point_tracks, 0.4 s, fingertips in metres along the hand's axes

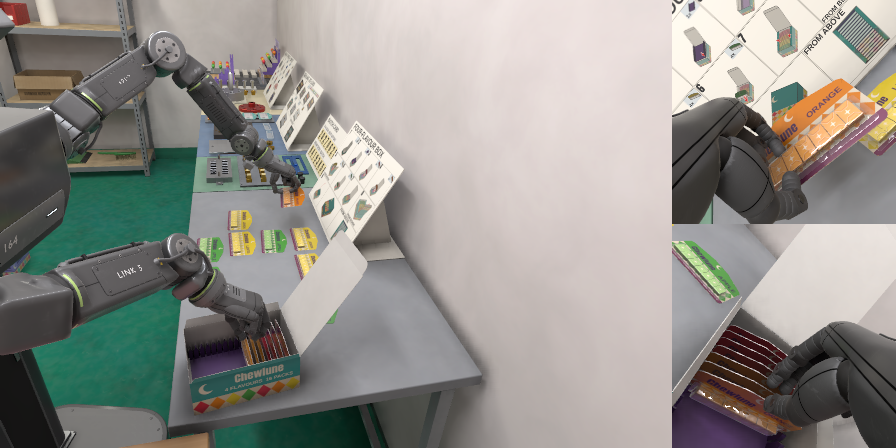R -156 195 760, 1 88 47, 97 -12 19, 7, tips 13 29 105, 19 47 106, 5 50 105, -9 35 48, -19 35 43. L -147 -91 1287, 7 86 51, -99 11 -4, 8, tips 15 -24 91, 15 -52 91, 5 -36 54, -8 -34 49, -18 -33 44. Base. Camera 643, 6 -87 -49
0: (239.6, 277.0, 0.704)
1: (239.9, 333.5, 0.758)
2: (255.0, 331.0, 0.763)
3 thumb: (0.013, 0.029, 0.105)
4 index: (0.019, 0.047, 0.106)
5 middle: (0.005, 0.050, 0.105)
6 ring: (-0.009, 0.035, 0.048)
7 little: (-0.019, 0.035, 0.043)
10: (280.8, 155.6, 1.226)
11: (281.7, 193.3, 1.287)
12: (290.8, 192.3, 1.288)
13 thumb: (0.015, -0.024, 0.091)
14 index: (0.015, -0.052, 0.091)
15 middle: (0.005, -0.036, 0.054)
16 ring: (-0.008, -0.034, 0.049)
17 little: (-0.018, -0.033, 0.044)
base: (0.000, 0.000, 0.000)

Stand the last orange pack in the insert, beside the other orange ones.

0: (234.5, 233.6, 0.711)
1: (232.4, 292.8, 0.765)
2: (252.9, 289.4, 0.773)
3 thumb: (0.013, 0.024, 0.104)
4 index: (0.019, 0.054, 0.106)
5 middle: (0.005, 0.054, 0.105)
6 ring: (-0.009, 0.033, 0.053)
7 little: (-0.018, 0.033, 0.049)
10: (255.6, 159.6, 1.152)
11: (272.2, 199.1, 1.199)
12: (278.0, 197.3, 1.190)
13 thumb: (0.015, -0.031, 0.088)
14 index: (0.016, -0.044, 0.087)
15 middle: (0.005, -0.037, 0.054)
16 ring: (-0.008, -0.034, 0.048)
17 little: (-0.018, -0.034, 0.044)
